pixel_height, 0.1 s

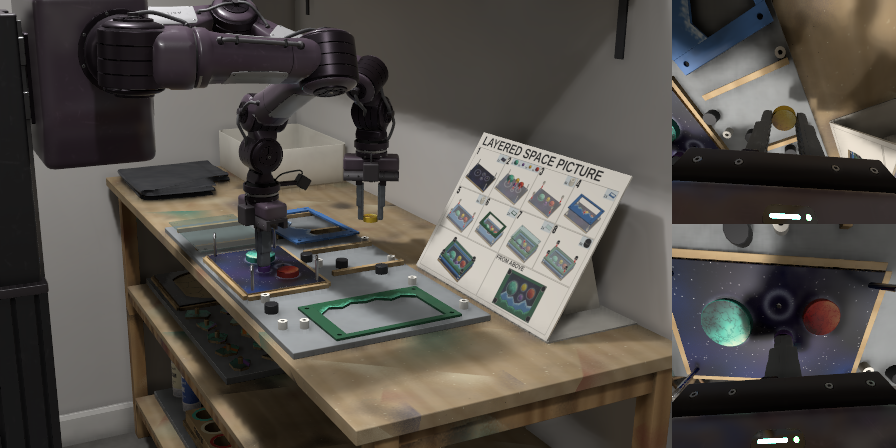R -140 562 1665, 0 100 0, 55 0 -83, 0. L 70 508 1798, 0 100 1, 100 0 -4, 29. Base. Camera 609, 0 28 96, 100 0 0

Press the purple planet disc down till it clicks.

R263268028500500500500 L370213100500500500471 B500500500
